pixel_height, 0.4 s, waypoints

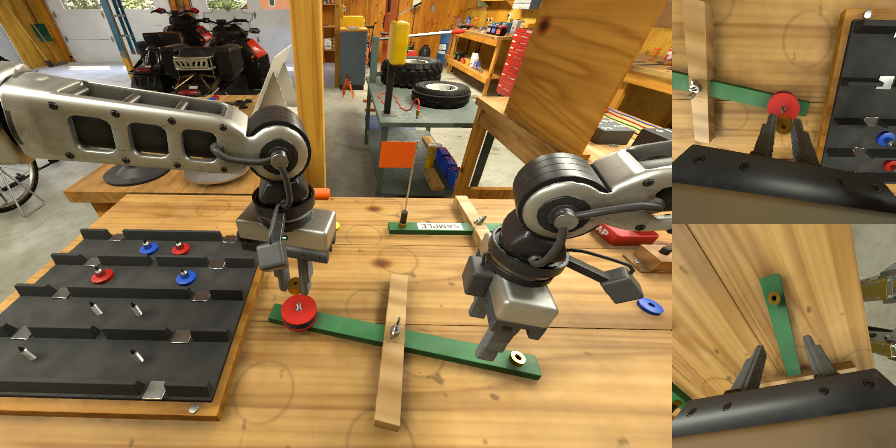R 195 343 216, 0 100 0, -23 -1 -97, 52. L -59 318 275, 0 100 0, -97 0 23, 21. Base. Camera 412, 0 61 79, 100 0 0

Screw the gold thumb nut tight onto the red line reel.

R471347023501500499500 L296298058500500500480 B500500500
